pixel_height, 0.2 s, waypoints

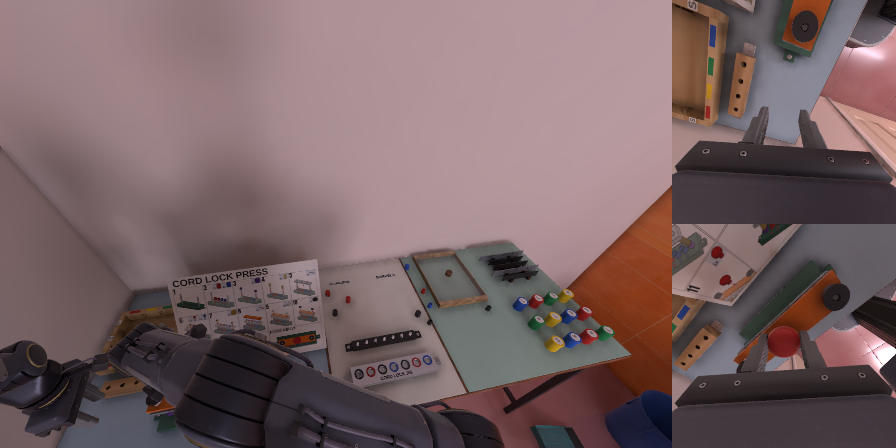R -356 681 193, 0 100 -1, 88 0 -47, 40. L -535 656 149, 0 100 0, 41 0 -91, 40. Base. Camera 812, 0 64 77, 100 0 0

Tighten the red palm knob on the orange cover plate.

R186389133501557499490 L092408156 B500500500
